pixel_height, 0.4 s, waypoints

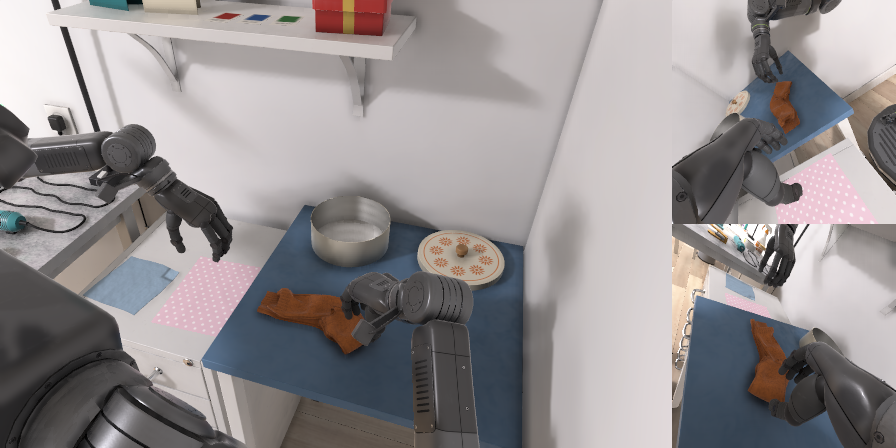R 44 621 546, -11 98 17, -54 -20 82, 38, tips 15 20 124, 21 73 125, 4 73 125, -12 74 122, -28 76 109. L -259 578 690, 0 100 0, -97 0 26, 61, tips 15 -9 124, 21 -85 125, 4 -84 125, -12 -85 122, -27 -87 109. Base. Camera 681, 0 60 80, 100 0 0

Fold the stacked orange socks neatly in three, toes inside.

R358336021500497500501t500500500i500500500r500500500l500500500 L198249103500500500501t500500500i500500500r500500500l500501500 B500500500
